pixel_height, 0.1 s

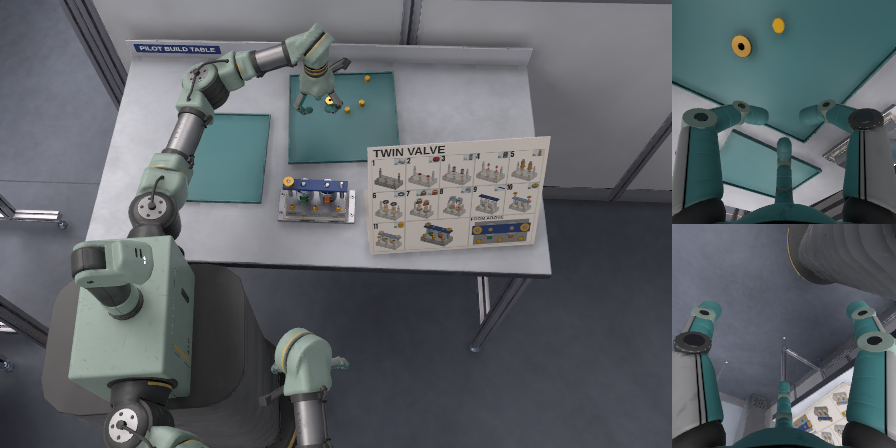R -75 1250 269, 0 100 0, -7 0 100, 142, tips 0 -82 147, 71 41 147, -71 41 147. L -73 1334 1032, 0 100 -1, 89 0 -46, 38, tips 0 27 133, 23 -14 133, -23 -13 132. Base. Camera 1436, -2 89 45, 100 2 0

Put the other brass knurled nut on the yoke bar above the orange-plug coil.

R310386185500500500500 L325091086501455500499t500499499i500500500m500500500 B500500500
